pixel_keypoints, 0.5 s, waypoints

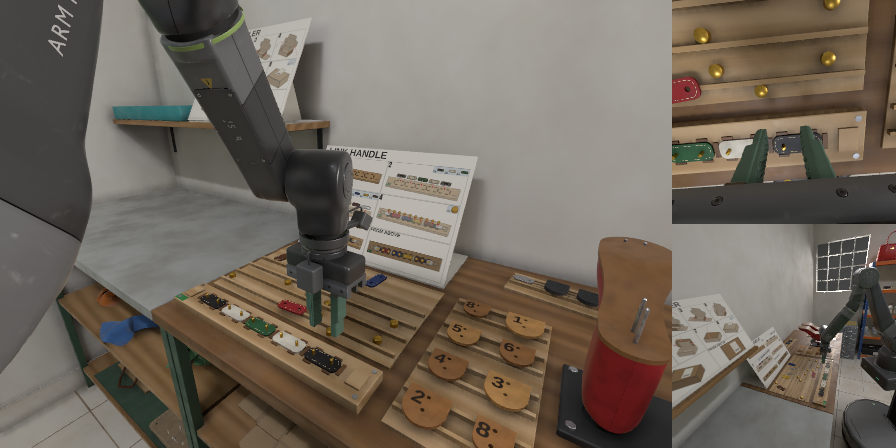R -15 151 503, 1 94 35, 81 20 -56, 31. Base. Camera 381, -1 -94 -35

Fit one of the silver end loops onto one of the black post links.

R516476845501553802523565809
